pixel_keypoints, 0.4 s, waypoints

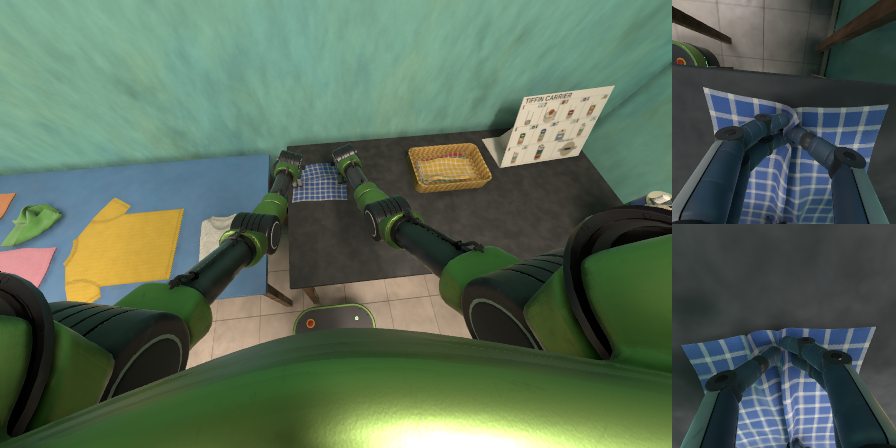R 23 -207 1042, 0 44 90, 10 89 -44, 5, tips 0 -12 145, 12 5 147, -12 15 147. L -171 -184 1033, 0 44 90, -10 -89 44, 0, tips 0 11 143, 12 -3 144, -12 0 145. Base. Camera 867, 0 -43 -90

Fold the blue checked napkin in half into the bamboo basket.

R505407503504432500504434506t500503500i500500500m500493500 L458413501t500494498i500504499m500508497 B500500500
